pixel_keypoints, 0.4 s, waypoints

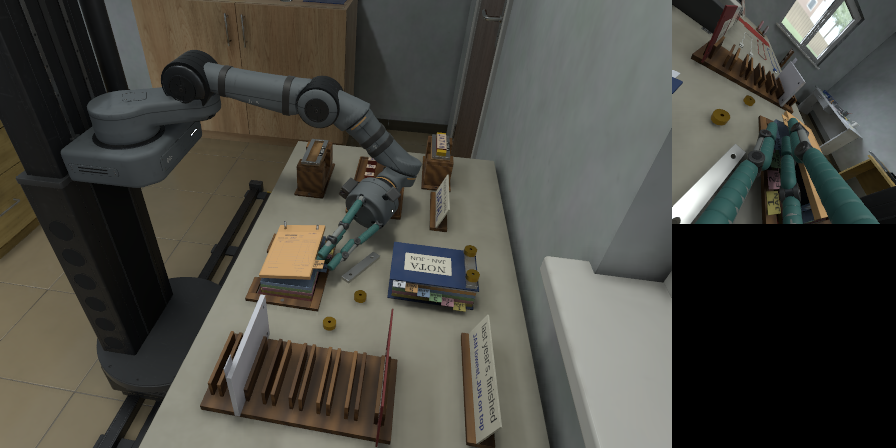R -19 66 873, -57 65 -50, -18 -69 -70, 21. Base. Camera 655, 2 -78 -62

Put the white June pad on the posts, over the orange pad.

R516465429489546434479525436 B500500500
